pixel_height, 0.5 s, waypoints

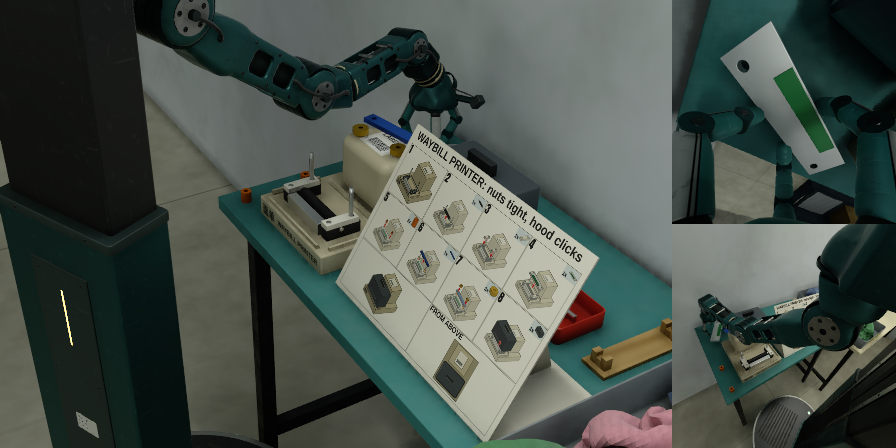R 191 957 1726, 0 100 0, -84 0 -54, 53, tips 0 -31 150, 38 22 153, -26 15 150. Base. Camera 994, 0 55 83, 100 0 0

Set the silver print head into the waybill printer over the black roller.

R431123088500500500485t500507498i475485491m512493495
